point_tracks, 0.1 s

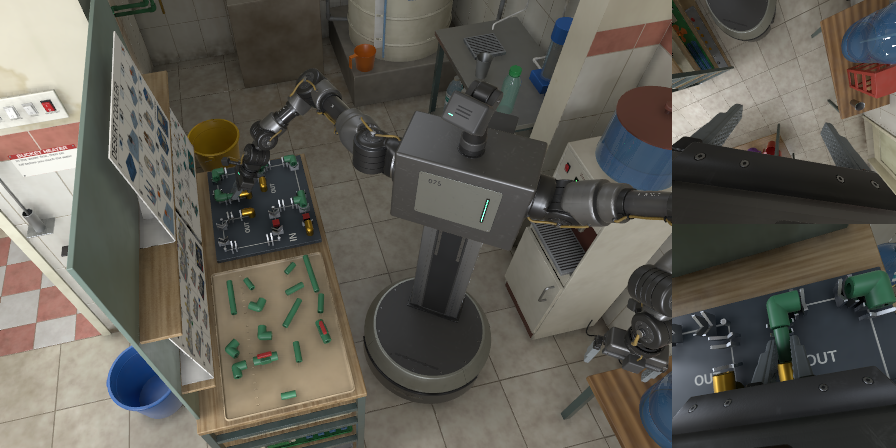R -374 -112 1943, -49 61 63, -22 -78 58, 19. L 622 315 1168, 3 59 81, 92 29 -25, 110. Camera 1549, -3 -59 -81
0: (245.8, 170.9, 1.867)
1: (234.0, 196.6, 1.932)
2: (232.9, 188.8, 1.954)
10: (639.2, 343.3, 1.070)
11: (647.2, 375.6, 1.151)
12: (585.2, 354.7, 1.184)

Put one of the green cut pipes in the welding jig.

0: (245.8, 171.0, 1.868)
1: (234.3, 198.2, 1.928)
2: (232.6, 187.3, 1.959)
10: (639.2, 343.3, 1.070)
11: (647.1, 375.6, 1.151)
12: (585.1, 354.7, 1.184)
